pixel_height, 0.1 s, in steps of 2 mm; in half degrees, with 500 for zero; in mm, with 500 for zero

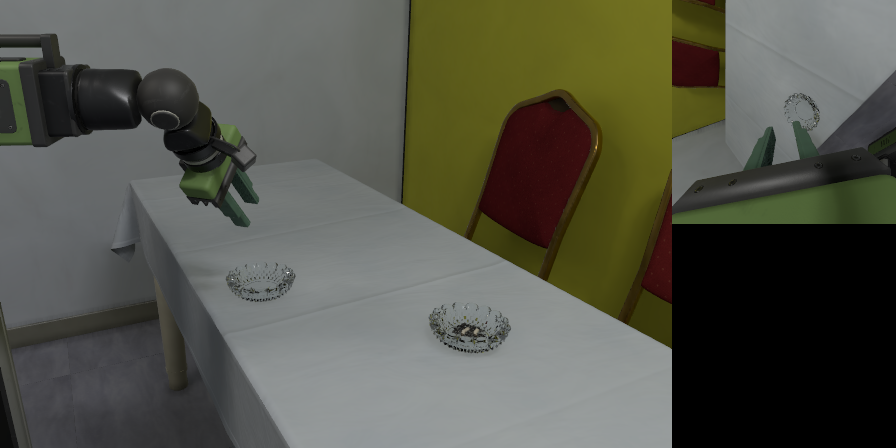R -142 308 887, 24 76 61, -28 65 -70, 31. Camera 1246, 0 35 94, 100 0 0

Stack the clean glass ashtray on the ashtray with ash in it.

R245224455500500500500
